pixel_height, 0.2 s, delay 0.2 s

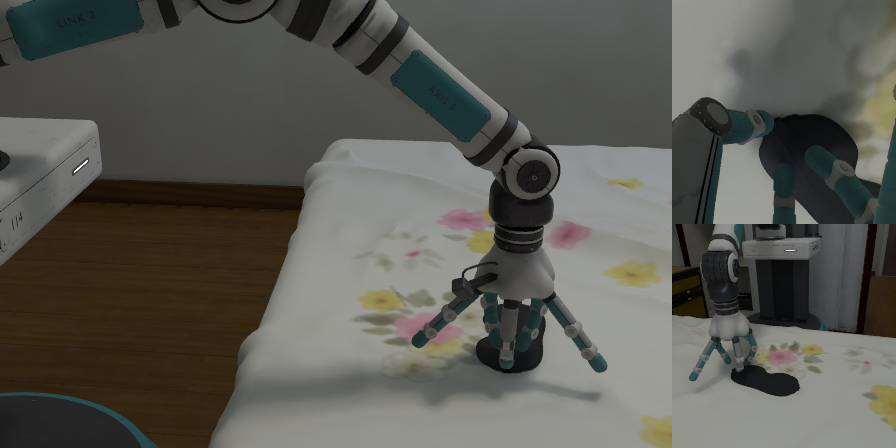R 226 589 998, 0 100 0, 26 0 96, 36, tips 0 -26 146, 113 -37 129, 15 21 146, -15 21 146, -113 -37 129. Camera 622, 0 38 92, 100 0 0

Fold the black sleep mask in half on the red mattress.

R508350028500500500501t500500500i500500500m500500500r500500500l500500500
